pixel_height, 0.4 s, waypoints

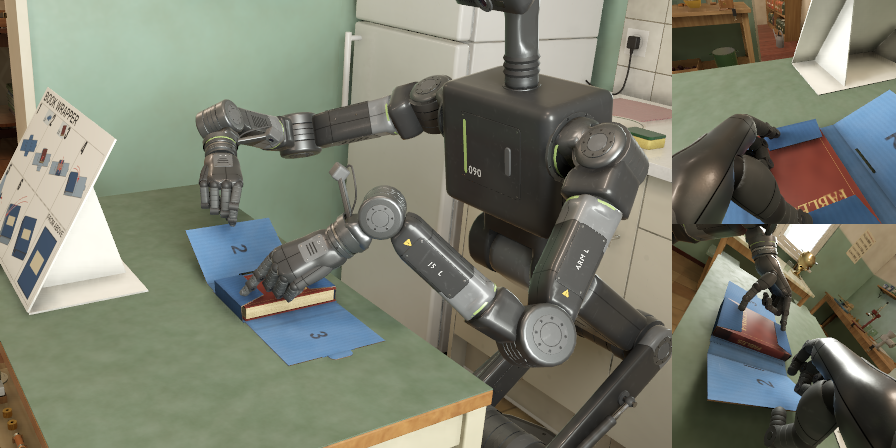R -164 524 1349, 5 96 -28, 16 -28 -95, 26, tips 17 19 106, 16 76 108, 6 43 74, -10 40 66, -22 39 60. L -64 550 1172, -30 82 50, 86 0 52, 69, tips 15 9 123, 16 -107 123, 6 -44 74, -10 -40 66, -22 -39 60. Base. Camera 589, 2 35 94, 100 -5 0

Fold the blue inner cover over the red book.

R227247018498496500501t499498501i500500500m500500500r500500500l500500500 L278285036499500500499t499499500i500497498m500500500r500500500l500500500 B500500500
